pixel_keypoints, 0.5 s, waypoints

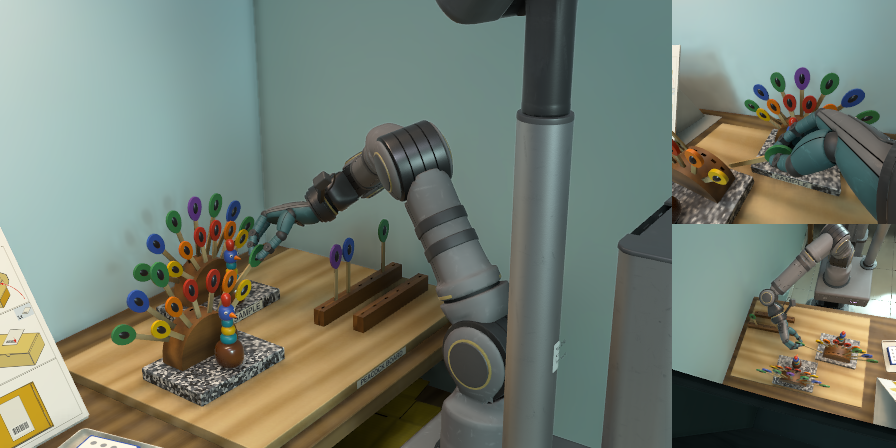R -125 48 1514, -46 84 -30, -77 -21 60, 3, tips 13 34 104, 18 49 105, 4 49 104. Base. Camera 717, -2 -94 -35

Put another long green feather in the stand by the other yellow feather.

R462460492428552494420548492t500509497i500497499m500496498 B500500500
